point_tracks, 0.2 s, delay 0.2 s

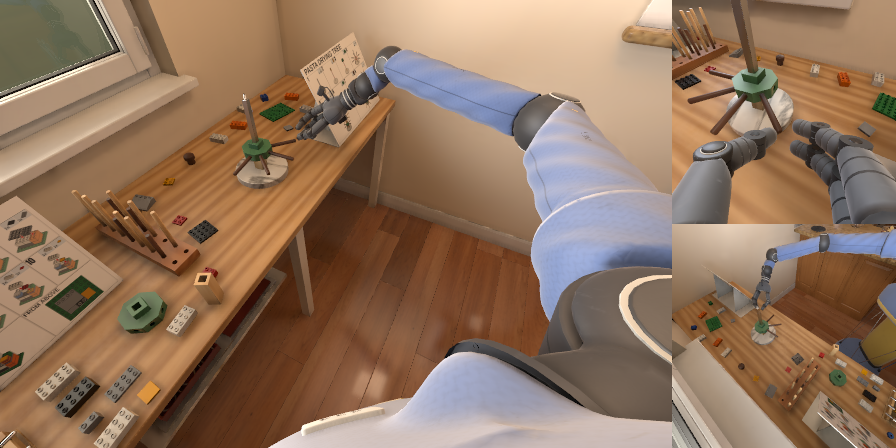R -113 -316 1010, -79 38 47, 4 -74 67, 18, tips 0 -21 177, 15 20 178, -15 19 178. Base. Camera 688, 0 -65 -76
0: (329.5, 111.3, 0.953)
1: (301.3, 133.9, 0.997)
2: (302.6, 128.0, 1.022)
3: (0.000, -0.021, 0.177)
4: (0.015, 0.020, 0.178)
5: (-0.015, 0.019, 0.178)
base: (0.000, 0.000, 0.000)

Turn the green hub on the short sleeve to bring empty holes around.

0: (333.1, 106.5, 0.946)
1: (304.6, 129.5, 0.990)
2: (305.8, 123.7, 1.015)
